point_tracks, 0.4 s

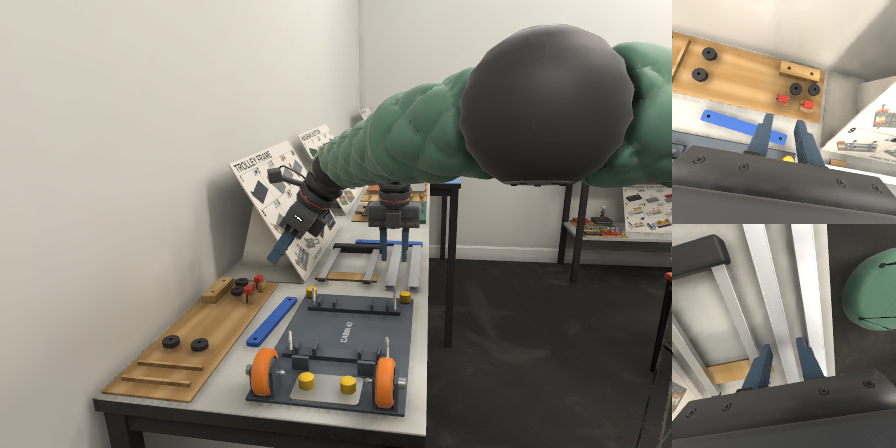R 132 71 1052, 3 96 29, 98 2 -19, 34. L -113 55 894, -55 76 34, 19 -29 94, 31. Base. Camera 1218, -3 -96 -29
0: (393.5, 203.2, 1.018)
1: (381.4, 254.0, 1.057)
2: (405.2, 254.9, 1.047)
10: (309.6, 203.3, 0.853)
11: (280.6, 247.2, 0.918)
12: (272.6, 256.3, 0.870)
base: (0.000, 0.000, 0.000)

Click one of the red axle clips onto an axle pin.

0: (393.4, 203.3, 1.018)
1: (381.4, 254.0, 1.058)
2: (405.2, 254.9, 1.048)
10: (291.5, 213.2, 0.923)
11: (264.2, 252.3, 0.988)
12: (256.0, 260.9, 0.941)
base: (0.000, 0.000, 0.001)
